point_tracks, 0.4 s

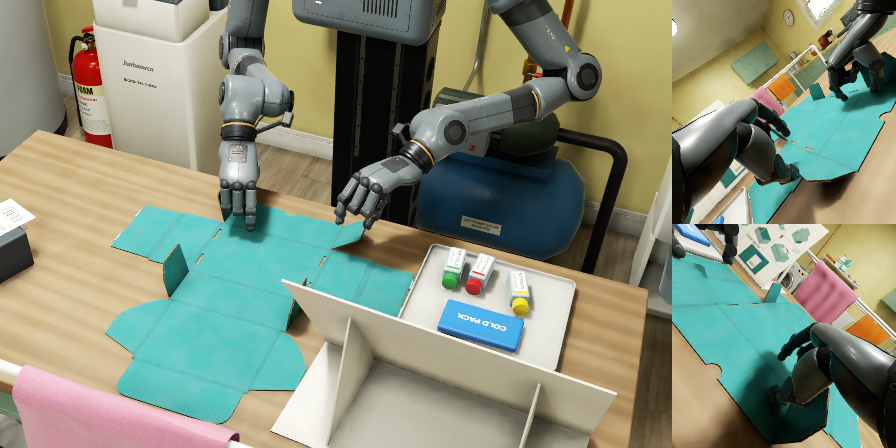R -164 -15 1537, -4 88 48, 1 48 -88, 25, tips 17 17 124, 26 75 125, 6 44 75, -13 40 67. L 34 -7 1464, -40 87 30, 66 4 75, 29, tips 14 -13 124, 26 -75 125, 6 -44 75, -13 -40 67. Base. Camera 1001, 3 -77 -64
0: (244.3, 155.0, 1.480)
1: (246.3, 209.4, 1.557)
2: (244.3, 220.9, 1.518)
3: (0.017, 0.017, 0.124)
4: (0.026, 0.075, 0.125)
5: (0.006, 0.044, 0.075)
6: (-0.013, 0.040, 0.067)
10: (383.3, 157.5, 1.428)
11: (363.7, 219.4, 1.483)
12: (345.6, 218.2, 1.446)
13: (0.014, -0.013, 0.124)
14: (0.026, -0.075, 0.125)
15: (0.006, -0.044, 0.075)
16: (-0.013, -0.040, 0.067)
base: (0.000, 0.000, 0.000)

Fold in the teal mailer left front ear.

0: (244.5, 160.3, 1.488)
1: (247.0, 214.0, 1.566)
2: (244.7, 226.2, 1.523)
3: (0.021, 0.015, 0.125)
5: (0.006, 0.043, 0.075)
10: (396.6, 171.8, 1.435)
11: (374.3, 232.4, 1.487)
12: (359.8, 231.7, 1.455)
13: (0.020, -0.020, 0.123)
base: (0.000, 0.000, -0.002)
